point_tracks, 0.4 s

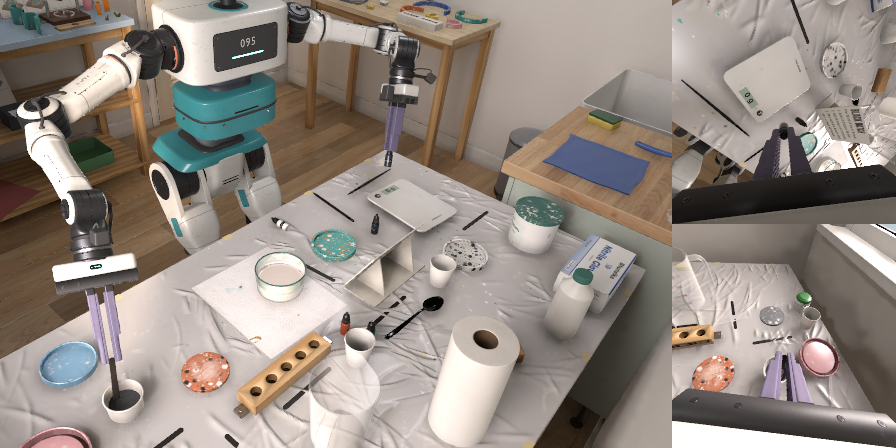R -383 223 931, 20 98 -7, -89 15 -42, 9. L 150 -213 1498, -14 97 20, 39 24 -89, 14. Base. Camera 903, 8 -80 -60
0: (97.9, 284.9, 0.939)
1: (119.0, 352.1, 0.937)
2: (101.0, 356.5, 0.925)
10: (396.7, 100.9, 1.474)
11: (392.8, 146.1, 1.483)
12: (386.8, 144.7, 1.513)
base: (0.000, 0.000, 0.000)

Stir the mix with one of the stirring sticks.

0: (110.6, 283.8, 0.945)
1: (130.9, 350.8, 0.942)
2: (115.0, 354.7, 0.931)
10: (397.1, 101.4, 1.474)
11: (392.7, 146.5, 1.485)
12: (387.5, 145.2, 1.511)
base: (0.000, 0.000, 0.001)
